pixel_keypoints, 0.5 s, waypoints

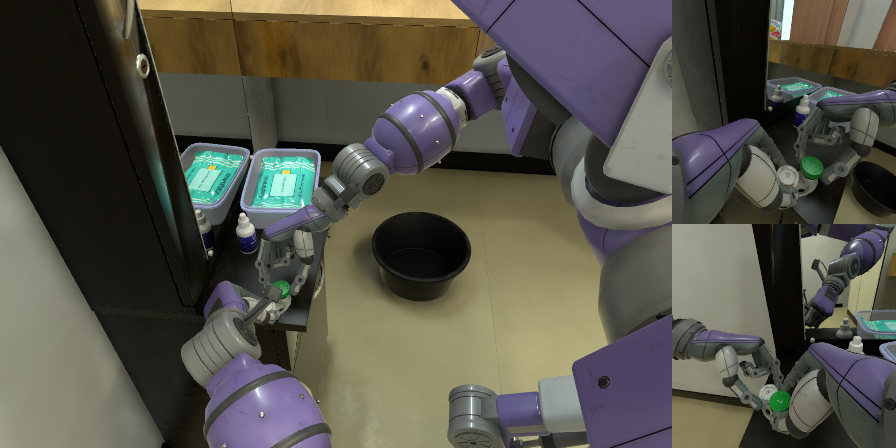R -88 98 823, -11 99 6, -98 -12 15, 15, tips 15 26 124, 16 67 125, 7 45 63, -10 43 56. L -114 132 812, 45 24 86, 74 45 -50, 14, tips 16 -26 124, 15 -68 126, 7 -44 66, -10 -42 59. Camera 661, -2 -73 -68

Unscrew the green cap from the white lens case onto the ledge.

R479463514457567525447559529t501507499i501492498m500500500r500500500 L378611500432628505423619496t501493499i501507498m500500500r500500500
